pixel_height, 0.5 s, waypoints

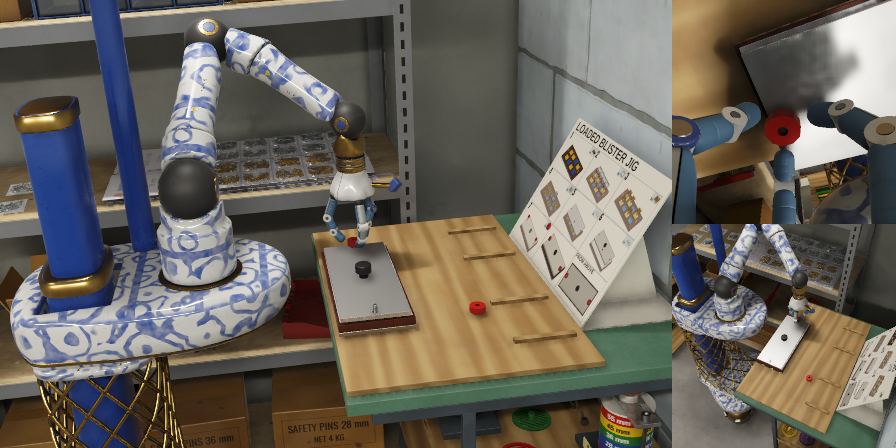R -5 692 1575, 0 100 0, -67 0 -74, 42, tips 0 -29 147, 25 14 146, -25 15 146. Base. Camera 766, -3 39 92, 100 6 0

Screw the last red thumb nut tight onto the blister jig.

R374236091500423501506t500497500i502501500m498501500 B500500500
